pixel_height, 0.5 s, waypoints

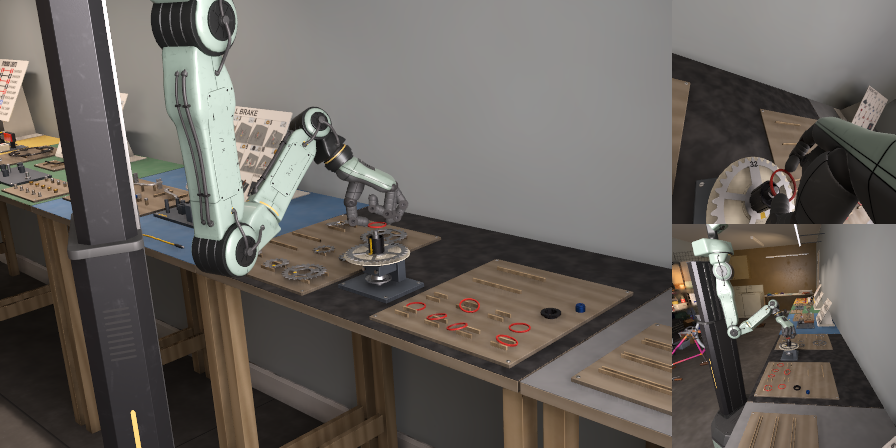R 46 556 1769, 1 100 -2, 100 0 1, 19, tips 22 29 129, 23 82 130, 8 53 78, -14 50 70. Base. Camera 691, -2 29 96, 100 8 0

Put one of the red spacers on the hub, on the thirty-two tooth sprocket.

R375235115500497501485t500503499i500496499m500500501r500500500 B500500500
